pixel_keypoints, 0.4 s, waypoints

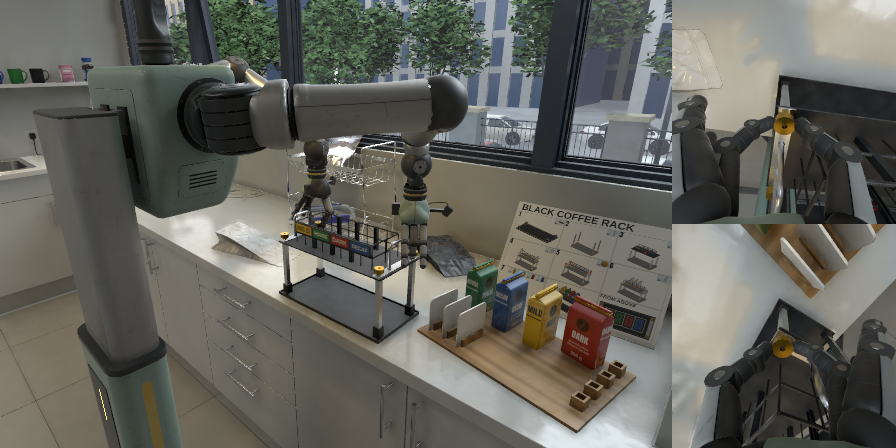R 204 71 1130, 2 94 34, -13 34 -93, 20, tips 0 -21 145, 23 90 140, 0 17 146, -23 87 141. L -57 -9 1362, 2 94 35, 77 21 -60, 20, tips 0 20 145, 23 -88 140, 0 -17 146, -23 -88 140. Base. Camera 661, -2 -94 -34

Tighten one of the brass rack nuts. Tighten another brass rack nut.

R577474501567534500581542502t500499500i500510492m500500500r500515489 L480441500489493511474496490t500500500i500486490m500500500r500485489 B500500500
